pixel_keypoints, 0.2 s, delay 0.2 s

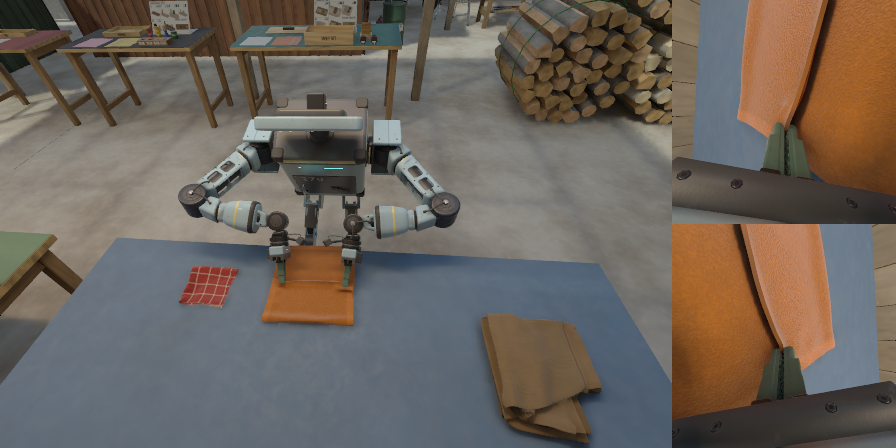R -189 198 1083, 8 100 -2, -8 -1 -100, 3. L 33 206 1064, -14 99 -3, 9 4 99, 2. Base. Camera 1736, -4 -69 -72

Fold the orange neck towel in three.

R442530494447580502444582484 L513535493509585503508587484 B500500500
